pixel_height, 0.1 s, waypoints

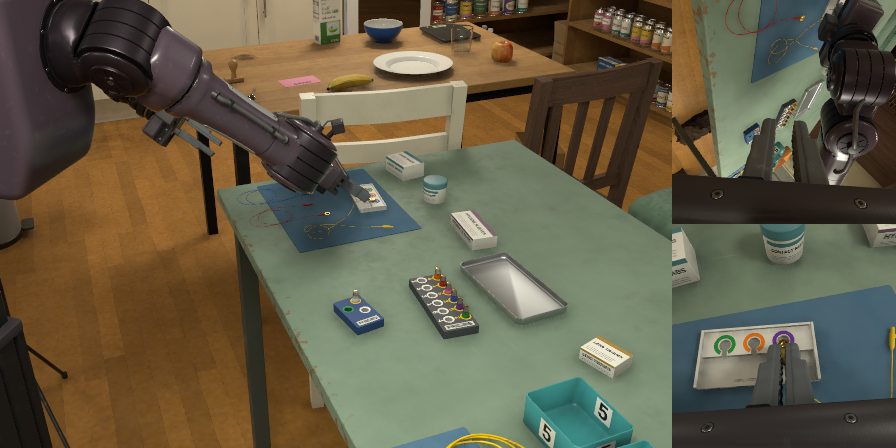R 45 701 1423, 73 66 17, 23 -1 -97, 3. L -245 558 1350, 80 55 -25, 60 -70 38, 14. Camera 731, -1 48 88, 100 2 0

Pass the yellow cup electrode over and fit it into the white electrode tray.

R363194029500500500497 L211145173500500500500
